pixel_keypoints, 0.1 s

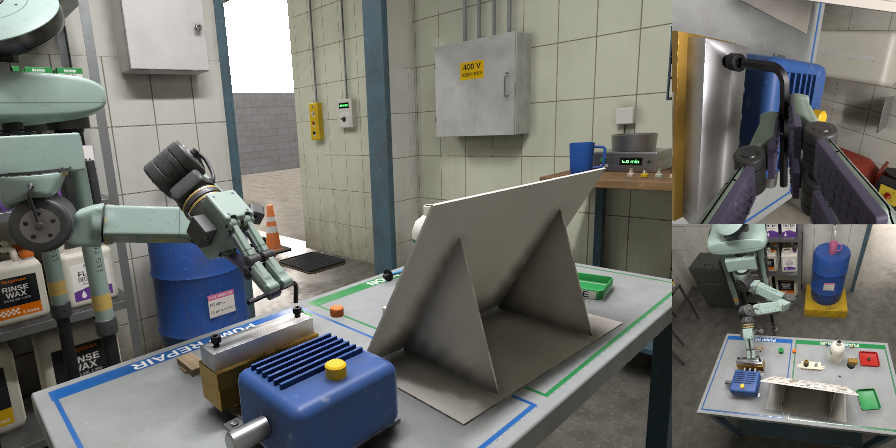R -89 82 657, 65 67 -35, 45 -71 -54, 5. Base. Camera 361, -6 -98 -20

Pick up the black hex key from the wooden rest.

R387504506432599501437585505 B500500500
